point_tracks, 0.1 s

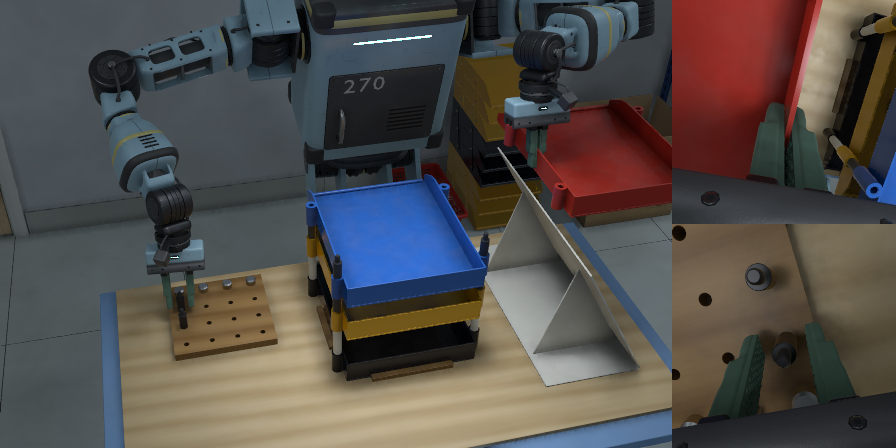R -313 154 1760, 3 92 38, -99 8 -12, 32. L 377 -121 1652, 6 92 38, -97 14 -19, 3. Base. Camera 1240, 0 -80 -60
0: (173.1, 245.0, 1.714)
1: (192.3, 298.3, 1.763)
2: (166.4, 300.7, 1.757)
10: (536.6, 97.1, 1.605)
11: (529.0, 159.9, 1.649)
12: (540.2, 158.4, 1.654)
base: (0.000, 0.000, 0.000)

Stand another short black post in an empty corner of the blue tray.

0: (173.7, 247.9, 1.720)
1: (192.8, 300.9, 1.769)
2: (167.0, 303.4, 1.763)
10: (535.9, 96.5, 1.605)
11: (529.7, 159.2, 1.649)
12: (539.7, 157.8, 1.653)
